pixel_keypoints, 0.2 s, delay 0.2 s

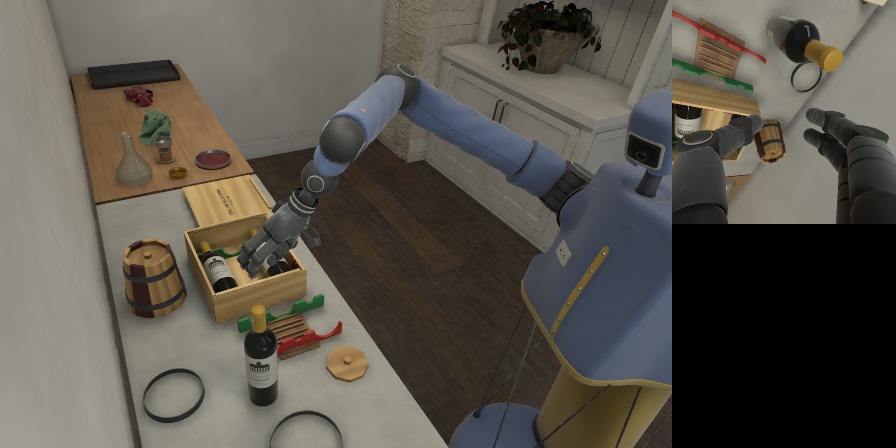R -171 89 1138, -52 70 48, -54 17 -83, 55, tips 0 -39 176, 15 38 178, -15 38 178. Base. Camera 1101, 5 -81 -59

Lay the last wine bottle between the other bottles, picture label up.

R464547414448579436425605430t500500500i500500500m500500500 B500500500
